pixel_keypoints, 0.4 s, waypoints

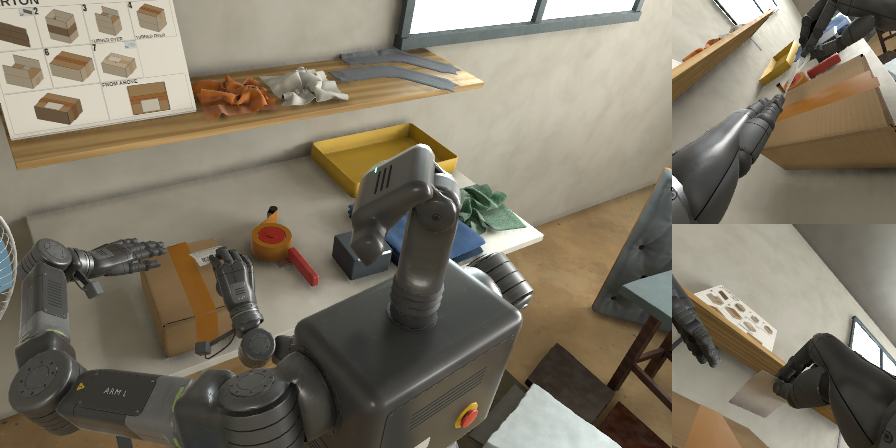R -263 79 1229, -47 -42 78, 1 -88 -47, 0, tips 15 41 124, 20 51 126, 5 53 124, -12 47 121, -27 49 109. L -445 132 1223, 6 62 78, -59 65 -48, 30, tips 56 -104 74, 27 -143 97, 4 -153 102, -17 -142 101, -40 -123 85. Base. Camera 1805, 10 -80 -60

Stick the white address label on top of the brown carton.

R396594509379562509378550510t506519493i500490496m500494497r500500501l500500500 L287531511292592509311571509t499500500i500501501m500500500r499497496l500500500 B500500500
